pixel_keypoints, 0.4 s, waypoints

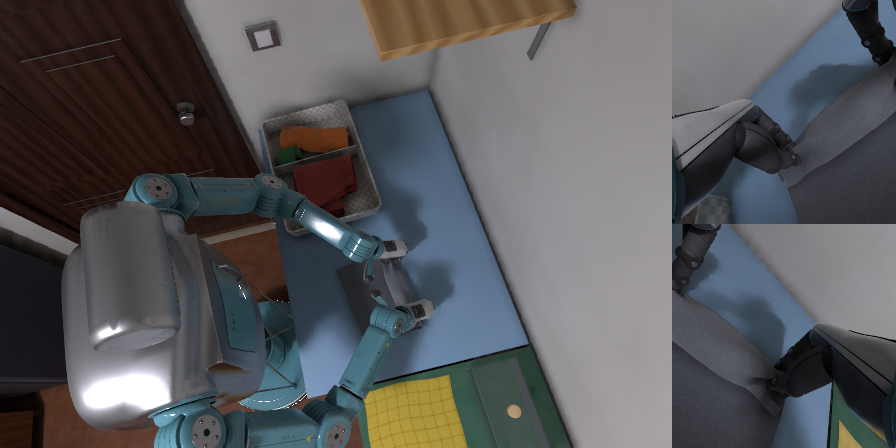R 236 265 1185, 8 37 92, 94 -32 5, 5, tips 16 29 126, 21 48 125, 6 51 126. L 176 110 1250, 7 37 93, -95 32 -6, 3, tips 17 -30 125, 21 -47 125, 8 -48 125. Base. Camera 2044, -7 -37 -93

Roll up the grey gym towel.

R584621501576634502582631501t502533487i498483492m498490495 L558533499554552499558550499t502468488i498516492m498509494 B500500500
